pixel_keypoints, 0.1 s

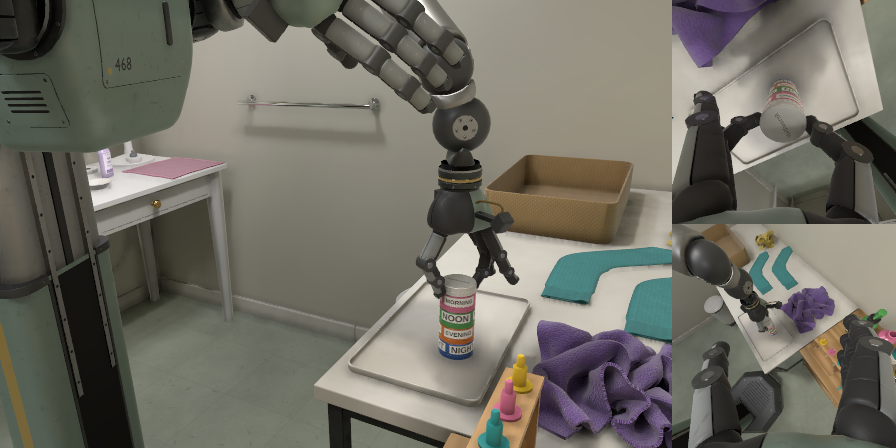R 46 -149 514, 65 47 60, 49 36 -80, 126, tips 0 -75 145, 23 74 147, 0 74 147, -23 74 147. L 179 87 813, 5 95 31, -91 17 -37, 44, tips 0 31 144, 23 -84 143, 0 -31 146, -23 -78 145. Camera 473, -4 -94 -33

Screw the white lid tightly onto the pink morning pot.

R462129500510248500598278500 L621478505604599509632588501t500475492i500496496m500539485r500500500
